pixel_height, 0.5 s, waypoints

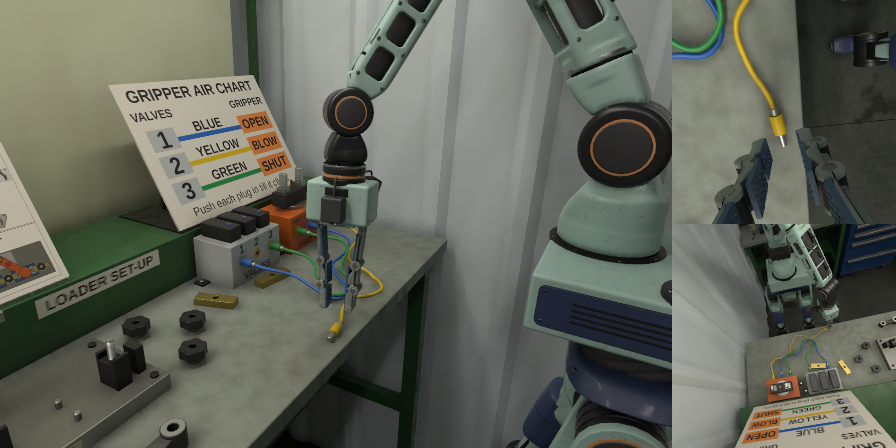R 8 369 667, -3 99 -10, 94 0 -34, 28. Camera 443, 0 35 94, 100 -1 0

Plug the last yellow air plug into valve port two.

R337306046500501501500
